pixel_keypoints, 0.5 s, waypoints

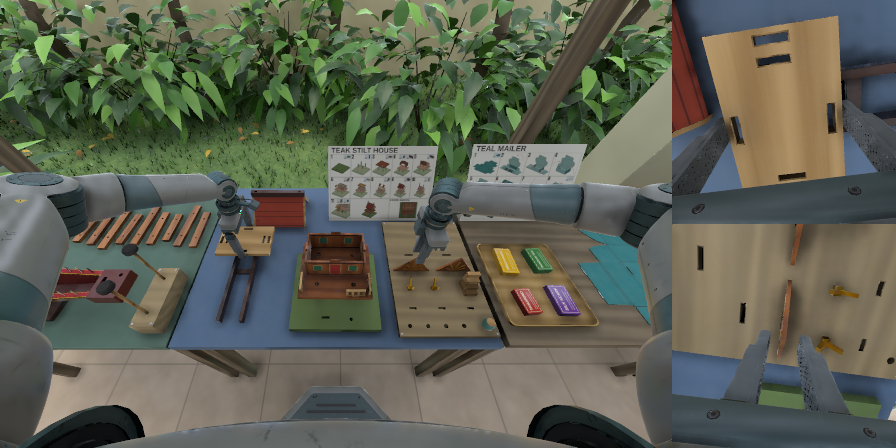R 267 99 785, 0 64 77, 0 77 -64, 32. L -328 58 892, 0 64 77, 0 77 -64, 121. Base. Head 0 50. Camera 1550, 0 -64 -77

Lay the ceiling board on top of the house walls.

R592510499580534499583555499 L400456369406520381416475385 B500500500 E500498
